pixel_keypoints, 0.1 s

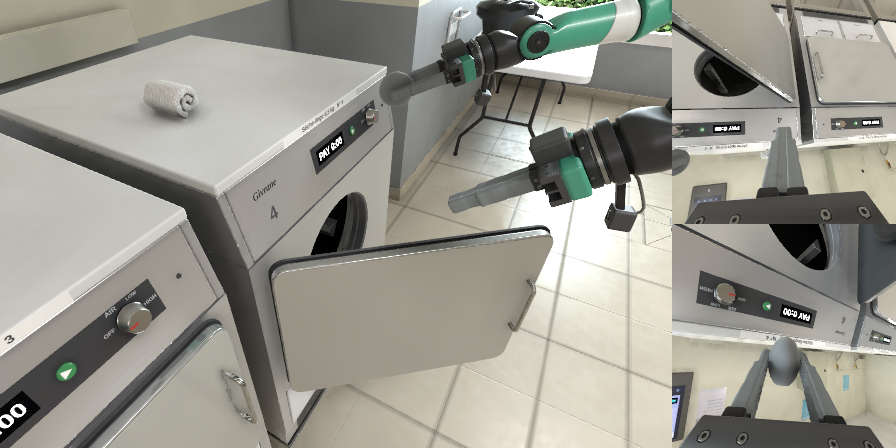R 111 -251 730, -93 29 23, 1 63 -77, 39. L 157 -28 495, -77 28 57, -32 61 -73, 0. Base. Camera 1465, -2 -77 -64

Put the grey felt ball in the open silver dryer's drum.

R621264502556294498560309507 L724418505620476505623462504 B500500500
